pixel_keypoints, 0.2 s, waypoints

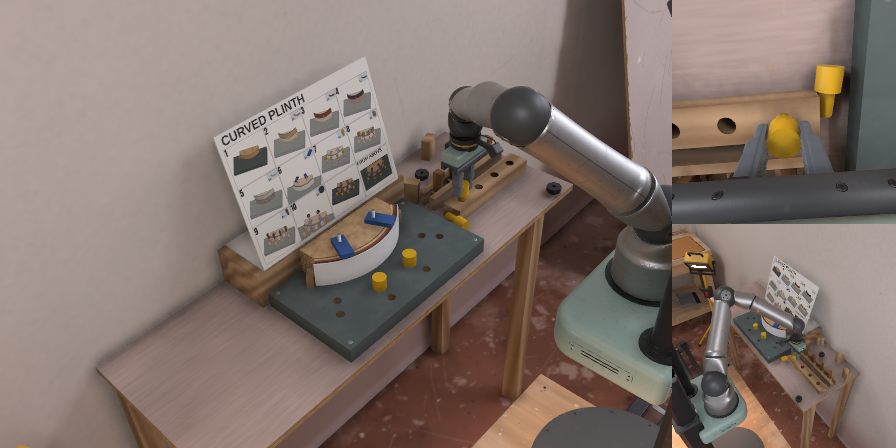R 297 -85 1731, 7 78 62, -70 48 -52, 28. Base. Camera 1958, -7 -78 -63

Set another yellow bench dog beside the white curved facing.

R627364488627427484621433493 B500500500
